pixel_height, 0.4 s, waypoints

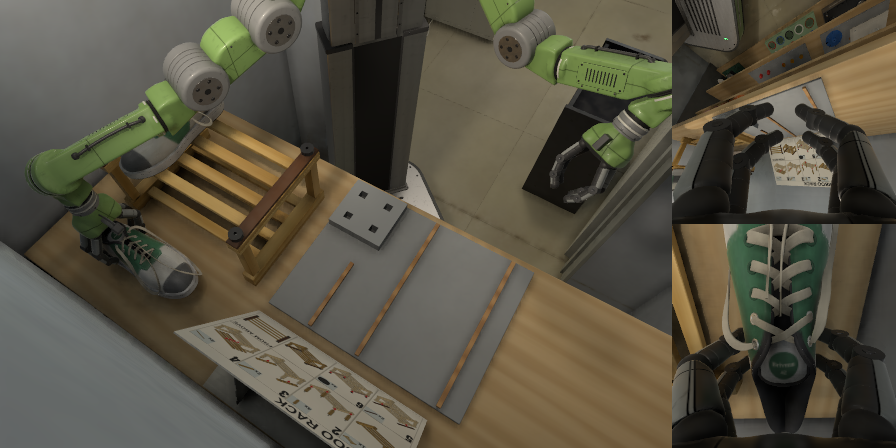R -521 934 493, 6 100 -4, -54 0 -84, 71, tips 19 -47 147, 18 40 146, -18 41 146, -18 -44 146. L 435 848 558, -51 82 -25, 44 0 -90, 23, tips 18 19 146, 18 -19 146, -18 -8 147, -18 31 147. Base. Camera 1024, -4 87 49, 100 4 0

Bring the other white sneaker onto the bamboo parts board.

R087211245497500495485t500526496i500459487m500459487r500544487 L563185176500500500499t500500500i500500500m500501499r500500500 B500500500
